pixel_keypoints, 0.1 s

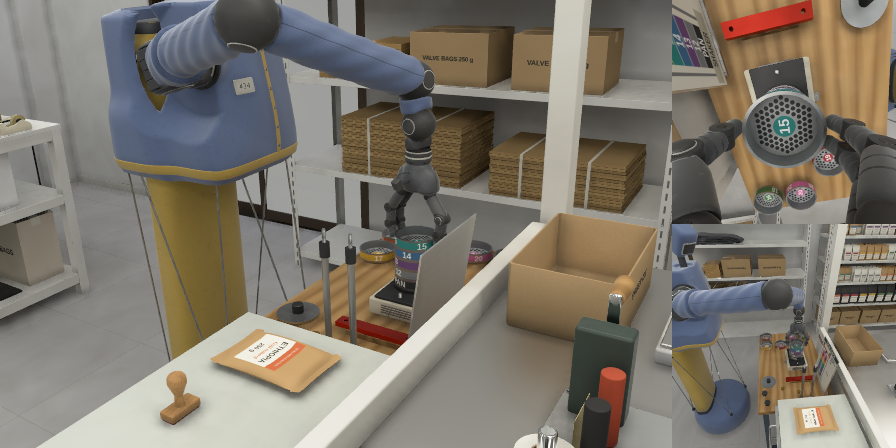R 191 25 1620, 3 93 35, -65 -25 71, 107, tips 0 -65 176, 15 64 178, -15 64 178. Base. Camera 1556, -4 -93 -36

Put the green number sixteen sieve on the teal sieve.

R581433497602517495560495499t500495500i500505500m500505500
